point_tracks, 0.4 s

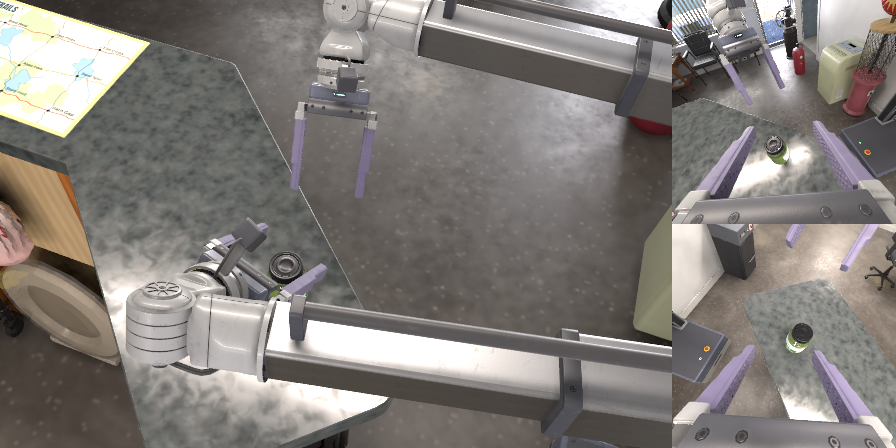R -12 -55 969, -13 96 25, -99 -13 -2, 80. L -59 35 841, 43 -24 87, 80 54 -25, 80. Camera 2016, 2 -59 -81
0: (337.7, 98.2, 0.939)
1: (361.7, 188.3, 0.970)
2: (291.3, 179.1, 0.968)
10: (231.9, 282.1, 0.736)
11: (319.4, 274.5, 0.828)
12: (255.1, 229.2, 0.853)

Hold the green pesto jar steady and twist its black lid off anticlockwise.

0: (319.1, 95.7, 0.930)
1: (335.1, 190.5, 0.943)
2: (266.5, 173.4, 0.959)
10: (201.5, 283.7, 0.720)
11: (291.9, 251.4, 0.809)
12: (218.0, 221.8, 0.832)
